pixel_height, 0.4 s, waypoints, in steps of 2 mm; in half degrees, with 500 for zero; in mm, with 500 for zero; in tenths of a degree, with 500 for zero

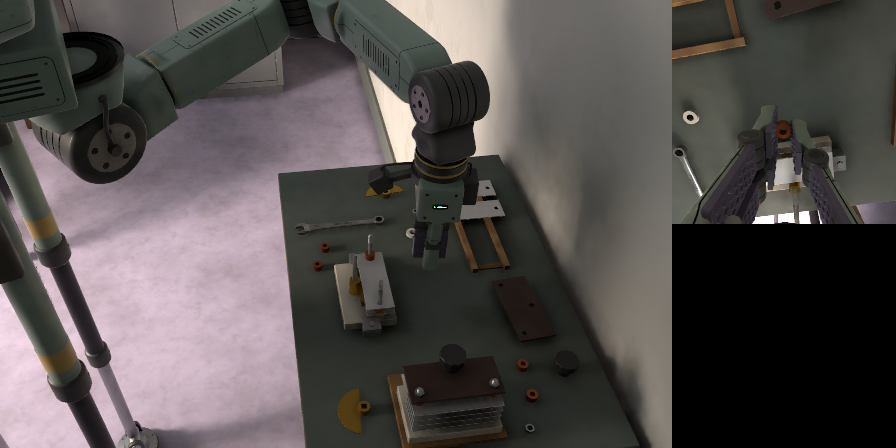R 121 666 649, 0 100 0, -5 0 -100, 11. Base. Camera 1528, -1 69 73, 100 1 0

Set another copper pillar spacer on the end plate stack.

R387258447500500500498 B500500500
